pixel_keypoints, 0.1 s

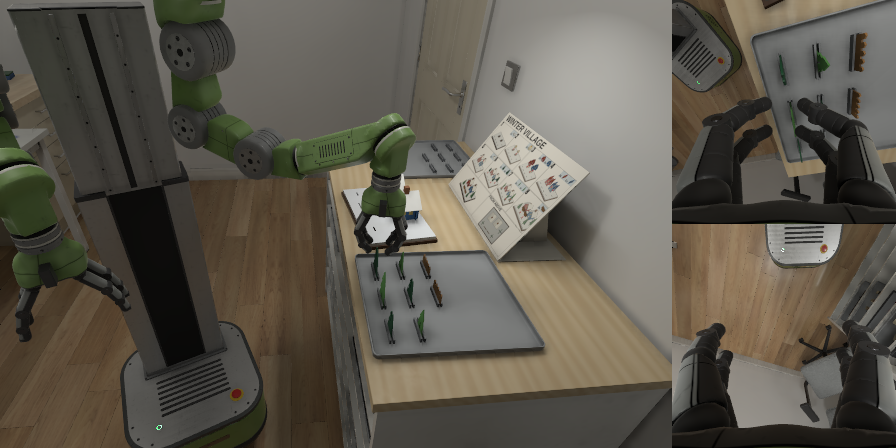R -446 151 672, -3 82 57, 89 -24 40, 126, tips 18 -74 147, 18 74 147, -18 74 147, -18 -74 147. L 97 45 884, -3 83 56, 99 11 -12, 28, tips 19 22 146, 18 -22 147, -18 -22 146, -18 22 146. Base. Camera 1524, 3 -82 -57

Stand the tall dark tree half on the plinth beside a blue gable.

R215549500 L547460517551527519533526513t500500500i500501500m500500500r500500500 B500500500
